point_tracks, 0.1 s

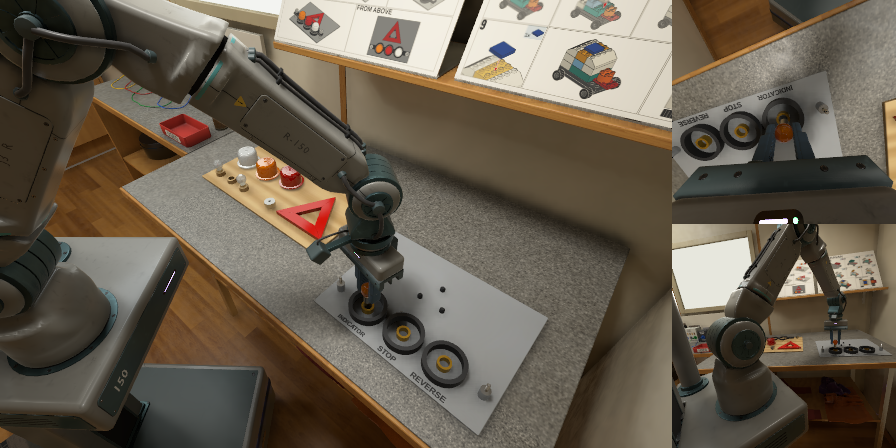R 57 115 618, 4 73 68, -54 -55 63, 23. Base. Camera 1355, -5 -73 -68
0: (368.8, 240.8, 0.536)
1: (375.0, 297.0, 0.604)
2: (360.1, 280.5, 0.631)
base: (0.000, 0.000, 0.000)

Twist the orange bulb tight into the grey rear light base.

0: (368.9, 242.1, 0.538)
1: (374.6, 297.7, 0.606)
2: (360.6, 282.0, 0.632)
